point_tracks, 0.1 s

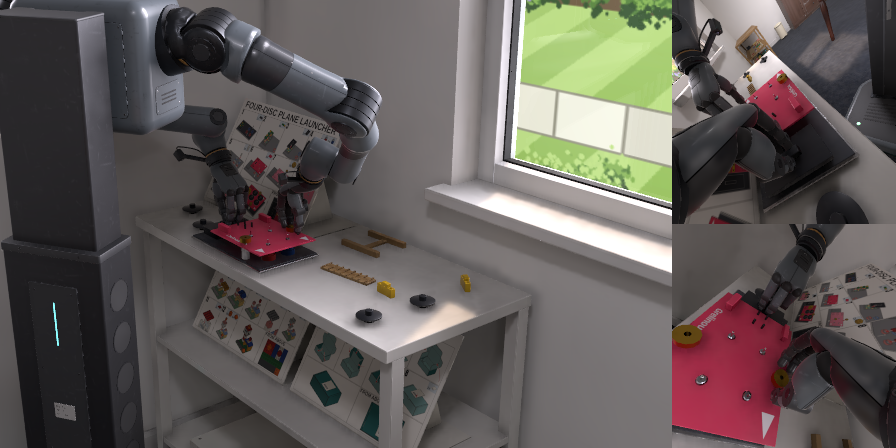R -104 2 2289, -1 94 34, -47 -31 83, 33, tips 15 22 123, 26 72 124, 6 72 124, -13 41 63. L -263 -14 2376, 0 94 34, -64 -26 73, 9, tips 16 -33 123, 24 -57 125, 6 -58 125, -14 -43 56. Base. Camera 849, 0 -94 -34
0: (290.7, 175.4, 2.248)
1: (296.0, 227.4, 2.267)
2: (286.1, 220.4, 2.311)
3: (0.015, 0.022, 0.123)
4: (0.026, 0.072, 0.124)
5: (0.006, 0.072, 0.124)
6: (-0.013, 0.041, 0.063)
10: (225.9, 170.6, 2.336)
11: (224.6, 216.0, 2.387)
12: (231.0, 219.0, 2.366)
13: (0.016, -0.033, 0.123)
14: (0.024, -0.057, 0.125)
15: (0.006, -0.058, 0.125)
16: (-0.014, -0.043, 0.056)
base: (0.000, 0.000, 0.000)

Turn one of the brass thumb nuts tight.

0: (290.6, 175.0, 2.250)
1: (296.6, 226.7, 2.270)
2: (285.2, 220.3, 2.311)
3: (0.017, 0.023, 0.123)
4: (0.026, 0.071, 0.125)
5: (0.006, 0.071, 0.124)
6: (-0.013, 0.040, 0.066)
10: (225.8, 172.1, 2.338)
11: (225.3, 217.8, 2.386)
12: (229.8, 220.0, 2.371)
13: (0.018, -0.051, 0.117)
14: (0.024, -0.047, 0.121)
15: (0.006, -0.052, 0.123)
16: (-0.013, -0.043, 0.056)
base: (0.000, 0.000, 0.001)
